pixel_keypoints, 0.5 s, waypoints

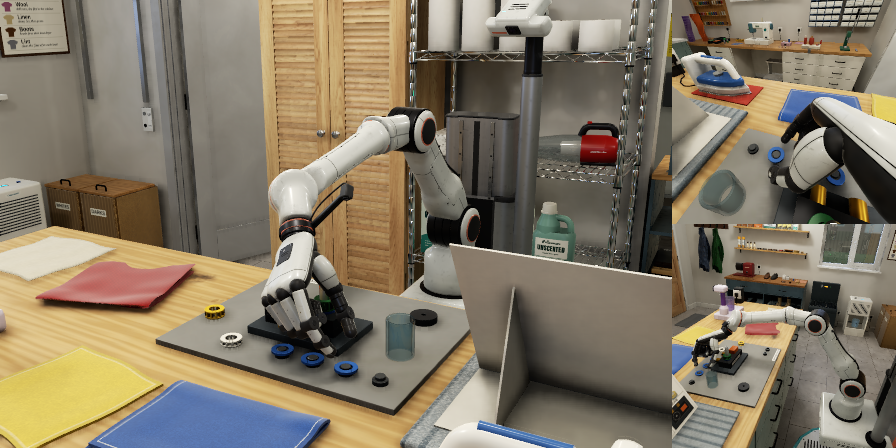R 3 189 1142, 52 85 -3, -48 27 -83, 31, tips 21 30 176, 22 103 178, 9 61 105, -14 57 94, -30 55 85. Base. Camera 578, -2 -96 -29

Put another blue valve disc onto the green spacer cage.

R464579501508661498495678502t500500500i500500500m500501500r500500499l500500500
